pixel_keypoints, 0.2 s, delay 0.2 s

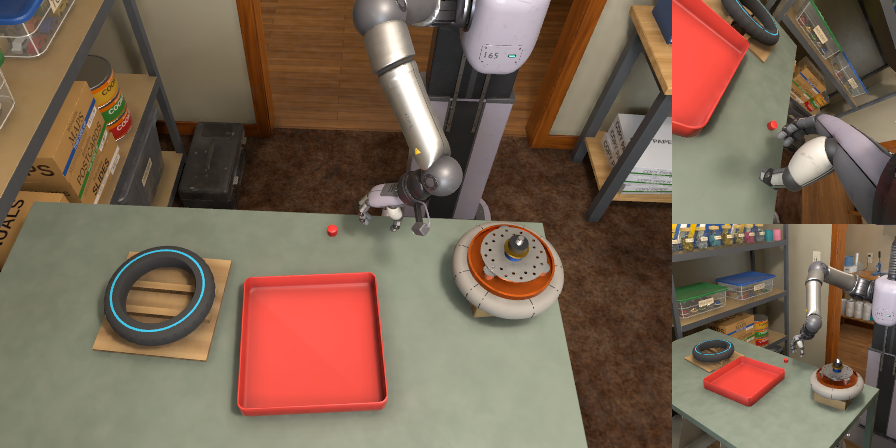R 88 -2 1095, 1 58 81, -91 -33 25, 43, tips 12 11 104, 20 67 105, 5 67 105, -9 34 55. Base. Camera 984, 0 -58 -81

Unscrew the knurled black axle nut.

R618435421625502432589494425t500500500i500500500m500500500r500500500
